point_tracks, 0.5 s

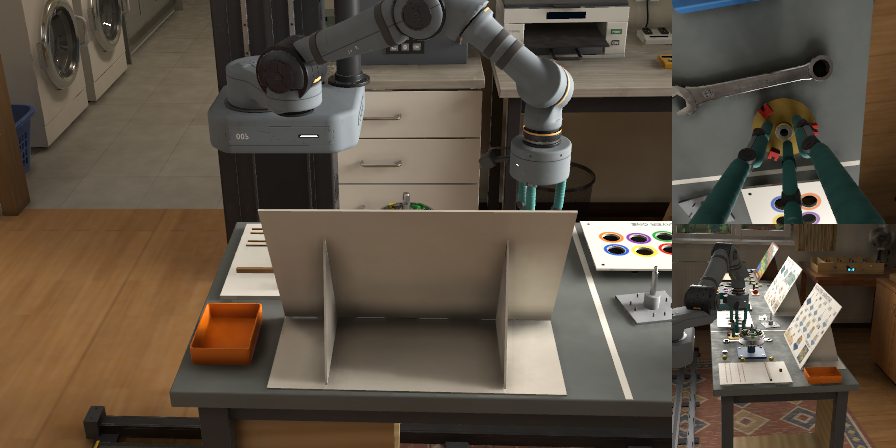R 353 38 1637, 4 89 45, -50 -37 78, 37. Base. Camera 1593, -4 -89 -45
0: (537.5, 182.8, 1.583)
1: (544.2, 250.7, 1.615)
2: (522.8, 238.4, 1.659)
base: (0.000, 0.000, 0.000)

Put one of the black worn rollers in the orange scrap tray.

0: (534.2, 162.8, 1.567)
1: (538.0, 230.8, 1.601)
2: (521.5, 221.7, 1.636)
